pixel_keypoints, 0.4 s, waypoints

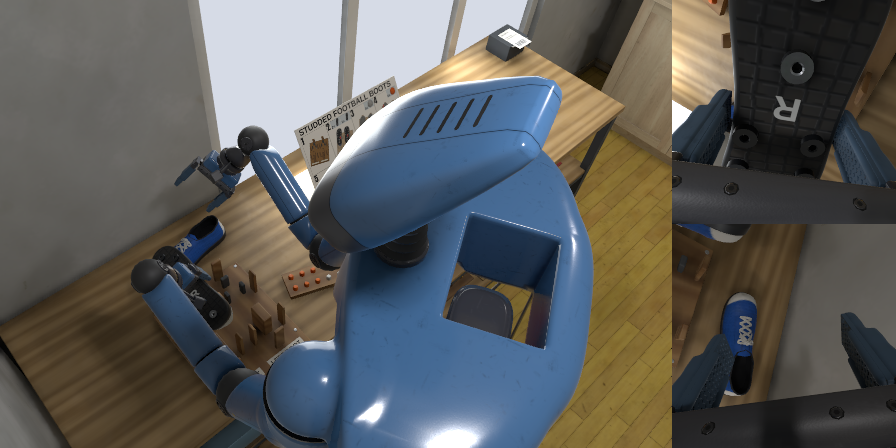R -359 -78 1603, -72 54 44, -69 -62 -36, 94. L -356 163 1544, 18 23 96, -67 74 -5, 87. Base. Camera 2388, 4 -61 -79

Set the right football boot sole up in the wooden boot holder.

R368389500373453506337416531 L357591528347639508378605528 B500500500
